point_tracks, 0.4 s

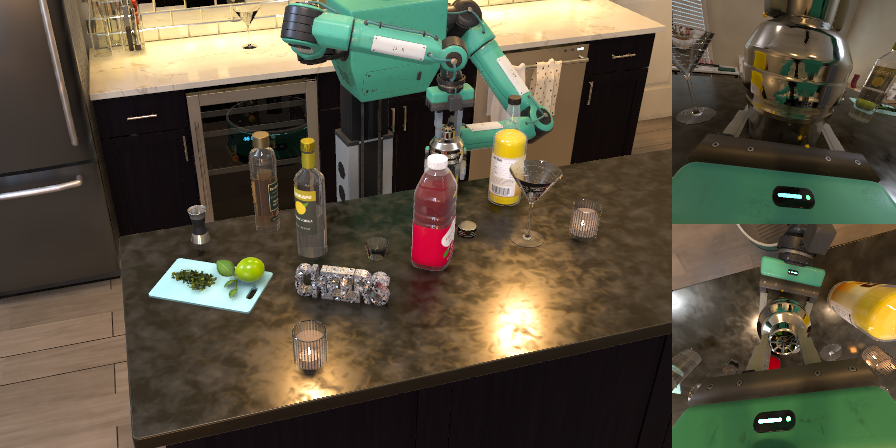R 288 -238 1941, 2 84 54, 97 -14 18, 38. L 286 -132 1981, -14 52 -84, -99 -5 14, 79. Base. Camera 1042, -2 -85 -52
0: (449.5, 87.2, 1.876)
1: (435.8, 132.2, 1.935)
2: (457.2, 129.6, 1.946)
10: (444.6, 152.8, 2.082)
11: (424.7, 172.3, 1.988)
12: (462.9, 173.7, 1.974)
base: (0.000, 0.000, 0.000)

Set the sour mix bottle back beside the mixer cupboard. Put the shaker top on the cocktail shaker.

0: (449.2, 87.9, 1.877)
1: (442.5, 132.2, 1.939)
2: (450.2, 131.3, 1.943)
10: (444.5, 152.7, 2.082)
11: (426.5, 172.3, 1.987)
12: (460.9, 173.6, 1.975)
